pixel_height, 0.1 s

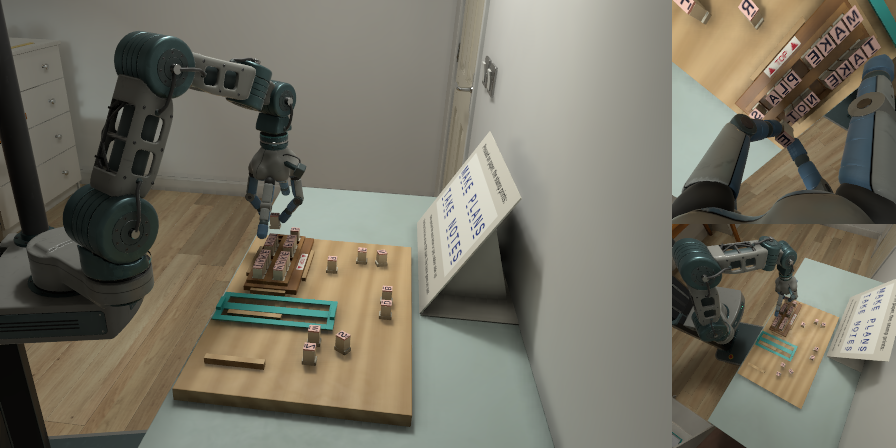R -118 525 1130, 0 100 0, -99 0 12, 16, tips 0 -17 157, 121 0 141, 0 18 157, -118 0 143. Base. Camera 635, 1 43 90, 100 -3 0

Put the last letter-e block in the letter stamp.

R274217100500500500497t500501499i500500500m500498499r500500500
